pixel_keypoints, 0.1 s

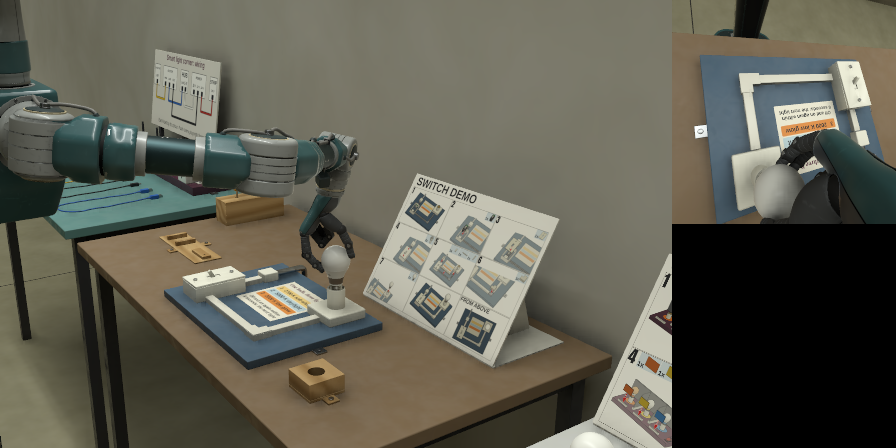R -3 72 1613, 46 87 17, -86 39 32, 51, tips 15 12 125, 24 78 125, 6 78 125, -9 40 58, -21 40 53. Base. Camera 688, -1 -95 -31

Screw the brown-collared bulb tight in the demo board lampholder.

R477469514508546496489556505t501522497i499488498m500488497r499501499l500501498 B500500500
